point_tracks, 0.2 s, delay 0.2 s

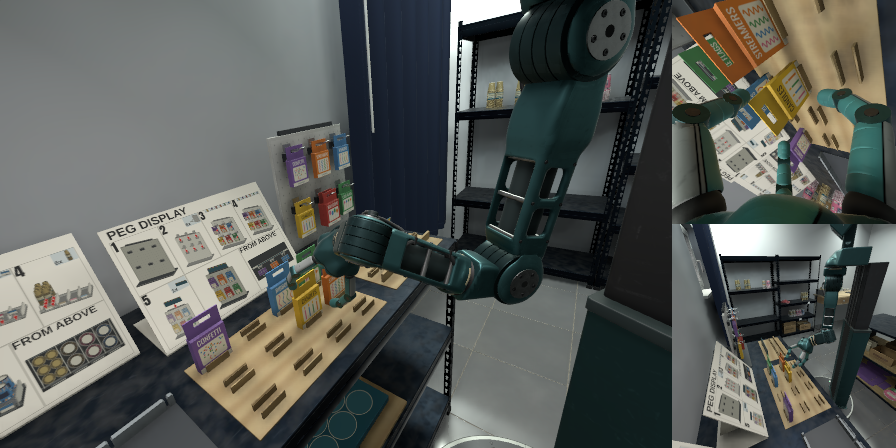R -38 124 643, -40 63 66, -19 65 -73, 88, tips 0 -53 152, 45 26 152, -46 26 153. Base. Camera 462, -11 -92 -37
0: (340.3, 249.2, 0.563)
1: (322.4, 262.6, 0.682)
2: (310.4, 303.4, 0.603)
3: (0.000, -0.053, 0.152)
4: (0.045, 0.026, 0.152)
5: (-0.046, 0.026, 0.153)
base: (0.000, 0.000, 0.000)

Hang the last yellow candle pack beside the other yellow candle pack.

0: (340.6, 252.0, 0.565)
1: (322.7, 265.0, 0.685)
2: (310.9, 306.0, 0.605)
5: (-0.046, 0.027, 0.153)
